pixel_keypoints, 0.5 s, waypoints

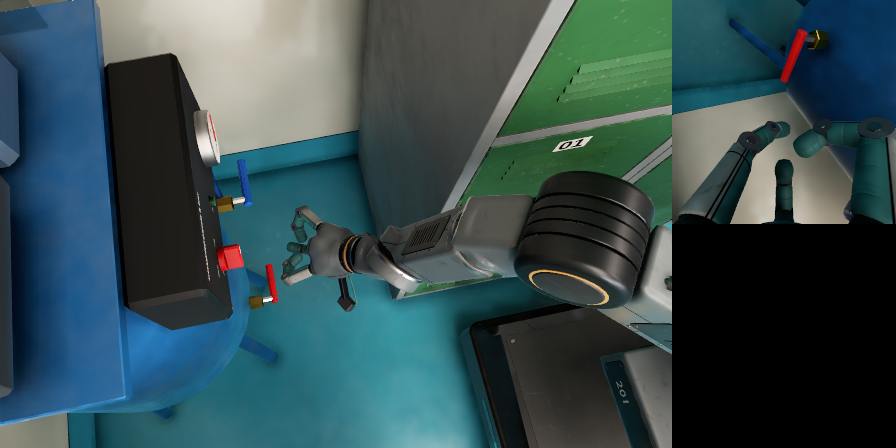R -76 41 974, -67 -3 74, -71 -24 -66, 10, tips 0 0 147, 17 10 108, -16 9 109. Camera 1468, 0 -32 -95

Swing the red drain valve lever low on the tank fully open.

R500561580466569574452558574t500500500i500500501m500500500
